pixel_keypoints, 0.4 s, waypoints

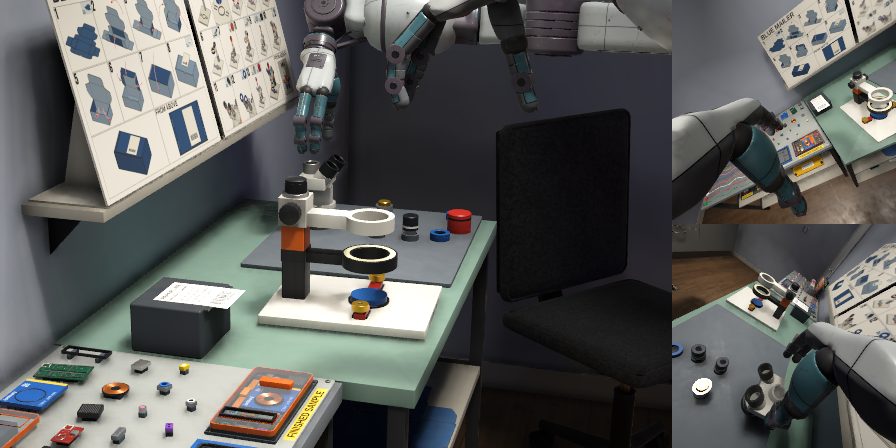R -32 -166 2148, -2 96 28, -25 26 -93, 102, tips 21 -3 154, 29 119 154, 6 120 154. L 148 -148 1282, -1 95 30, 98 8 -21, 119, tips 22 14 152, 30 -130 154, 6 -130 154. Base. Camera 662, 1 -96 -30

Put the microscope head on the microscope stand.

R483333510490414509475434512t500501500i500500500m500500500 L633149500 B500500500
